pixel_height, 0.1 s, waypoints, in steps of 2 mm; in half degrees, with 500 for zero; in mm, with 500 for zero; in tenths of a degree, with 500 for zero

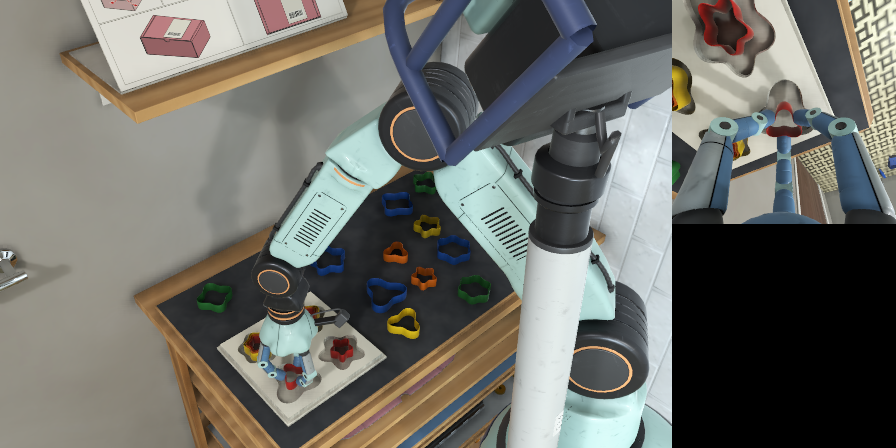R -100 908 742, 1 100 2, -34 2 -94, 24, tips 0 -20 147, 18 10 146, -18 10 146. Base. Camera 1823, -2 62 79, 100 3 0

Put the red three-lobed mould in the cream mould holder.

R293374452500501500485t500504499i495497498m505497498 B500501500
